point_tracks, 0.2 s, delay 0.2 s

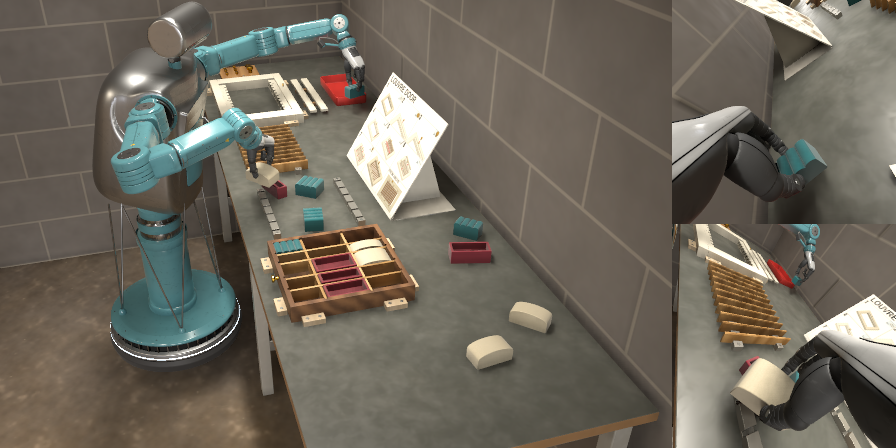R -206 -157 1958, -1 78 62, 54 -52 66, 30, tips 15 16 124, 15 76 126, 7 45 63. L 68 -496 2517, 2 86 51, -60 -40 69, 16, tips 15 -24 124, 15 -67 125, 6 -44 63. Base. Camera 978, -2 -86 -52
0: (259.1, 130.2, 1.884)
1: (256.1, 171.4, 1.942)
2: (266.9, 163.1, 1.975)
3: (0.015, 0.016, 0.124)
4: (0.015, 0.076, 0.126)
5: (0.007, 0.045, 0.063)
10: (353.6, 52.7, 2.455)
11: (350.7, 84.1, 2.530)
12: (356.9, 86.8, 2.505)
13: (0.015, -0.024, 0.124)
14: (0.015, -0.067, 0.125)
15: (0.006, -0.044, 0.063)
base: (0.000, 0.000, 0.000)

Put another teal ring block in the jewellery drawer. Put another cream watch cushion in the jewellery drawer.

0: (259.1, 130.3, 1.883)
1: (257.8, 170.2, 1.946)
2: (265.2, 164.4, 1.969)
3: (0.015, 0.027, 0.123)
4: (0.016, 0.065, 0.124)
10: (353.7, 52.7, 2.455)
11: (352.0, 84.6, 2.524)
12: (355.6, 86.2, 2.509)
13: (0.016, -0.034, 0.122)
14: (0.016, -0.058, 0.123)
15: (0.006, -0.045, 0.063)
base: (-0.002, -0.081, 0.075)
